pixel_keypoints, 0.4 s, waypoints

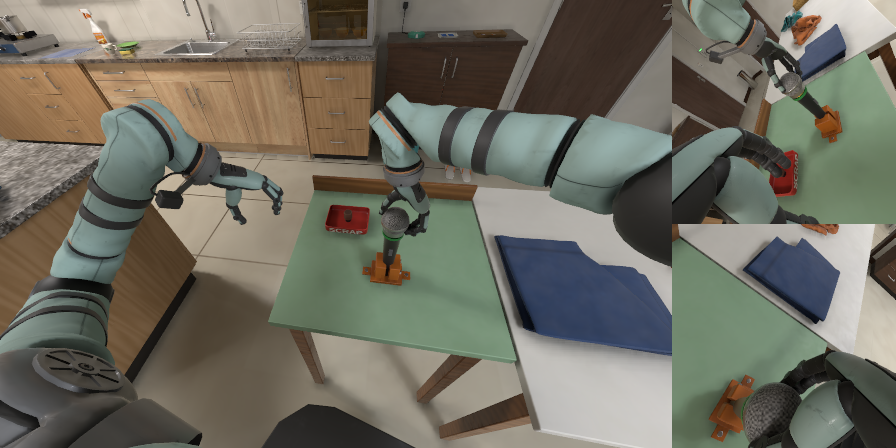R 124 -10 519, -32 50 80, 84 54 0, 50, tips 13 9 105, 18 71 105, 4 72 105. L -144 -19 475, 5 68 73, -91 34 -25, 50, tips 13 -8 104, 18 -70 105, 4 -71 105. Base. Camera 583, -5 -68 -73

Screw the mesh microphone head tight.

R576454458555475515561511482t502523496i499482498m500490499 L402400500405491501439475498t500500500i500500500m500500500 B500500500
